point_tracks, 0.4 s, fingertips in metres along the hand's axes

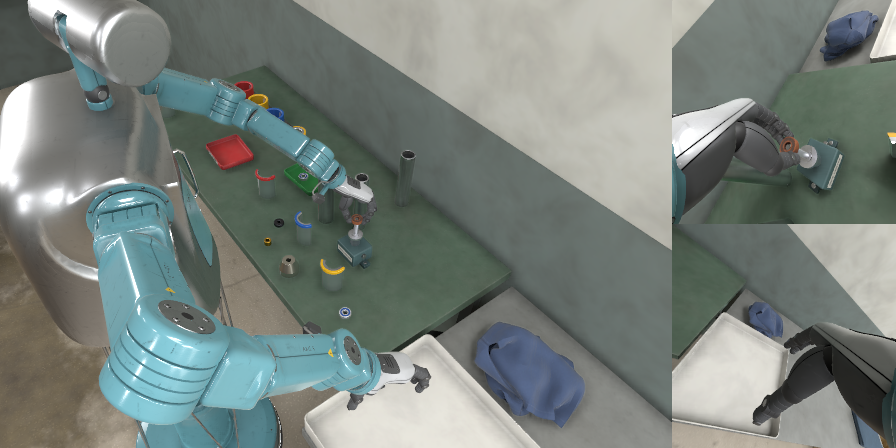R 83 284 898, -2 70 72, 93 -24 26, 96, tips 15 -12 123, 21 106 124, 4 106 125. L 54 -14 1388, -2 69 72, -99 6 -9, 21, tips 16 -29 124, 24 -65 125, 8 -64 125. Base. Camera 1974, 2 -70 -72
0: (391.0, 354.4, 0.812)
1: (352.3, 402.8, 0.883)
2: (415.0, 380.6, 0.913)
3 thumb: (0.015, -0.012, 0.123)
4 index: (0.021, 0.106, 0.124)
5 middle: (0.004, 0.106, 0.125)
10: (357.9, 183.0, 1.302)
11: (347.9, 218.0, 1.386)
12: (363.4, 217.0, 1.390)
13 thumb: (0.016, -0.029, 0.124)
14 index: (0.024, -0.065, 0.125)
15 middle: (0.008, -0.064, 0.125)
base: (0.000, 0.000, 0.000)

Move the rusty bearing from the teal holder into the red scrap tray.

0: (391.0, 354.3, 0.812)
1: (352.3, 402.8, 0.883)
2: (415.1, 380.5, 0.913)
10: (358.3, 175.7, 1.286)
11: (351.0, 211.4, 1.371)
12: (360.9, 210.8, 1.373)
13 thumb: (0.019, -0.070, 0.104)
14 index: (0.020, -0.041, 0.116)
15 middle: (0.005, -0.045, 0.116)
